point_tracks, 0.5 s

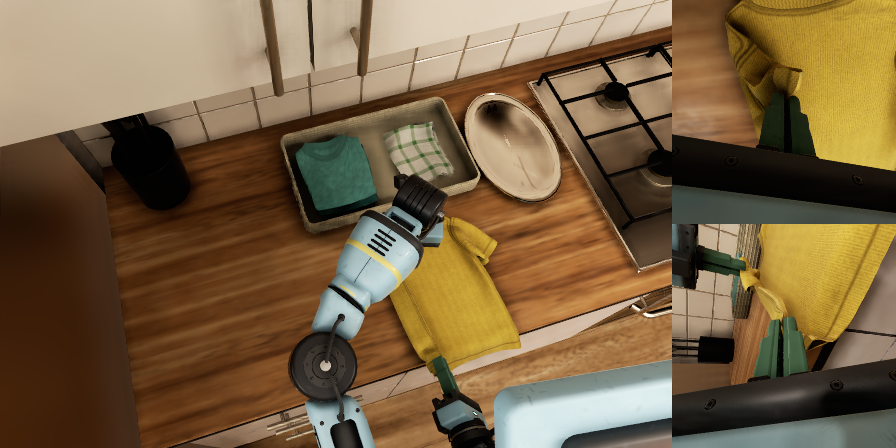R 196 264 976, -23 -71 67, 55 47 69, 2. L 136 53 1049, -1 43 90, 100 5 -1, 3. Base. Camera 1944, 1 -42 -91
0: (464.9, 426.2, 0.896)
1: (437.3, 362.2, 0.968)
2: (442.3, 365.6, 0.984)
10: (411.2, 223.4, 0.941)
11: (408.3, 249.5, 1.049)
12: (396.8, 249.0, 1.049)
base: (0.000, 0.000, 0.000)

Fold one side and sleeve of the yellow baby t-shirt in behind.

0: (470.1, 424.0, 0.906)
1: (443.1, 361.2, 0.980)
2: (444.9, 365.5, 0.995)
10: (418.5, 226.1, 0.965)
11: (414.7, 251.7, 1.073)
12: (403.9, 250.1, 1.074)
